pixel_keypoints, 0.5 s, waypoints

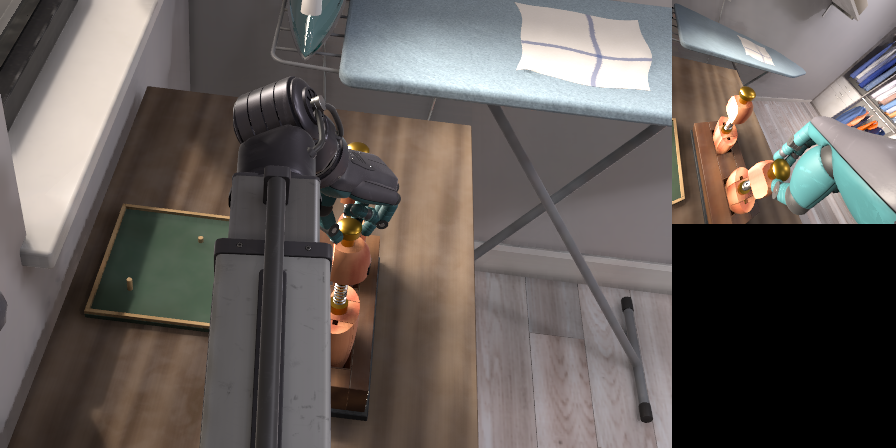R 17 2 1135, -9 72 69, 87 -29 41, 21, tips 11 28 121, 24 63 123, 6 65 121, -8 29 64, -17 31 56. Base. Camera 1053, 9 -72 -69

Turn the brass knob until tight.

R523384501504506505521500497t511527489i497484496m500489496r499501499l500500501
